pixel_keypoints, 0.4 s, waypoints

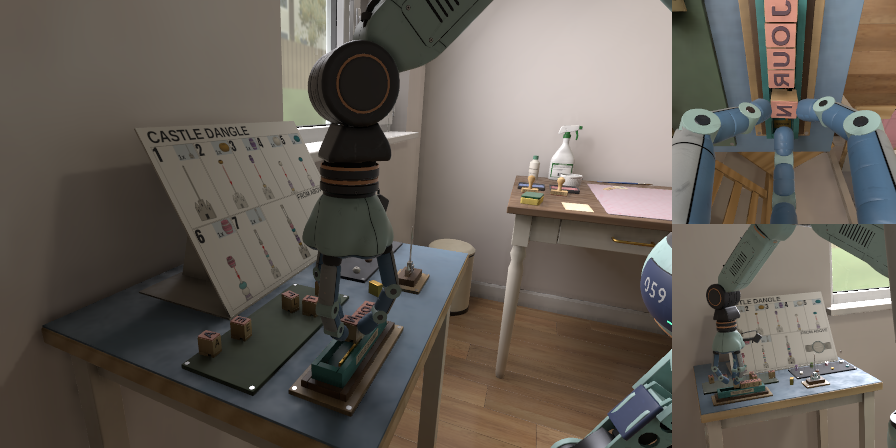R 12 110 444, -1 96 28, 56 24 -80, 21, tips 0 -20 146, 17 10 147, -14 8 145. Camera 296, 1 -96 -28

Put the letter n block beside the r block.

R511493504503636491517651518t500502499i497497498m500500500
